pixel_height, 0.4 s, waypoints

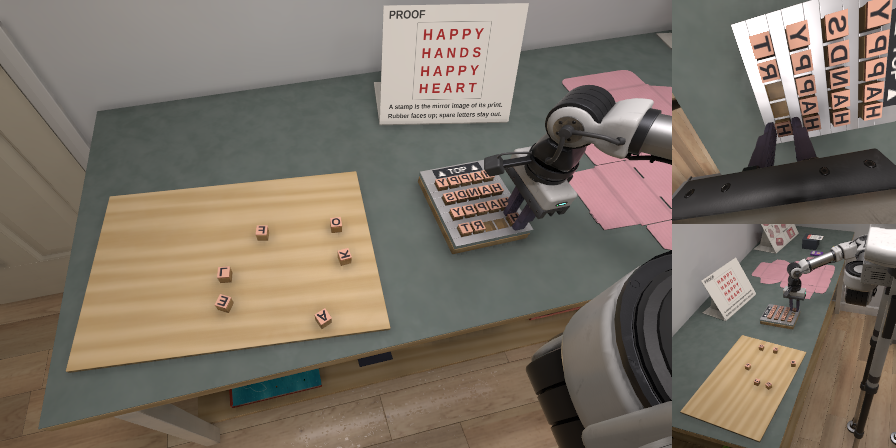R 322 565 402, 0 100 -1, -23 1 97, 23. Base. Camera 612, 0 83 56, 100 0 0

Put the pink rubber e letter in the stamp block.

R517213055501501501511 B499499501
